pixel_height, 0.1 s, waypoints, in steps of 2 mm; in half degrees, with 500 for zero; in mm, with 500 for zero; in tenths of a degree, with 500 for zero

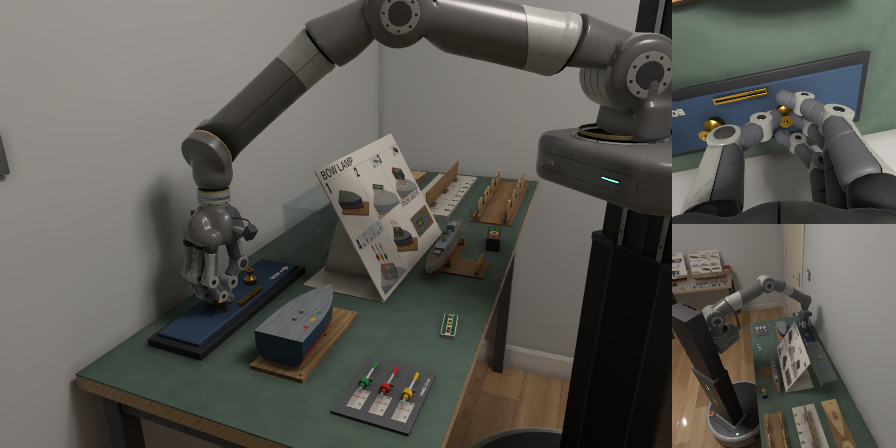R -240 476 919, -4 100 -6, -62 -8 -78, 6, tips 0 -14 174, 30 -1 174, 0 16 178, -30 -1 174. Base. Camera 1334, -1 35 94, 100 2 0

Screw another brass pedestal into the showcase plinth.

R217290430501597499494t500515493i500500500m500484494r500500500 B501500500
